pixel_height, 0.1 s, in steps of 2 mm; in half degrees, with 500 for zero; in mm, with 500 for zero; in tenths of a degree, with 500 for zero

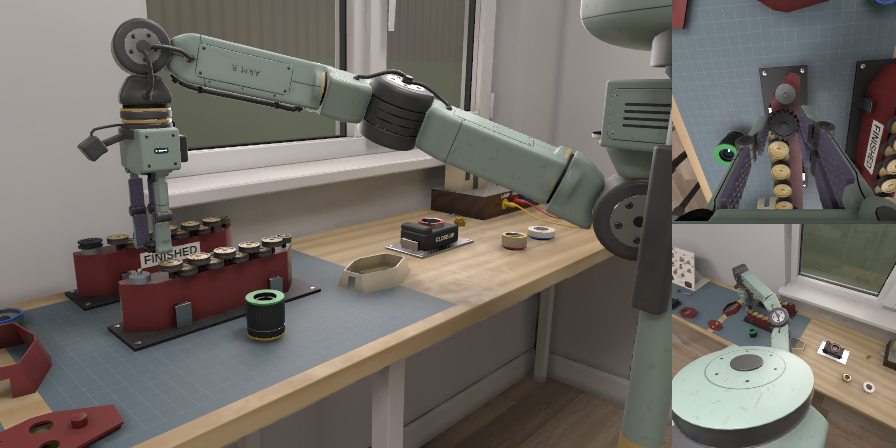R -245 198 734, 0 100 0, -62 0 79, 34. Base. Camera 1113, 0 24 97, 100 0 0

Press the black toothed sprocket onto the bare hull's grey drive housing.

R139244453500500501466 B500500500
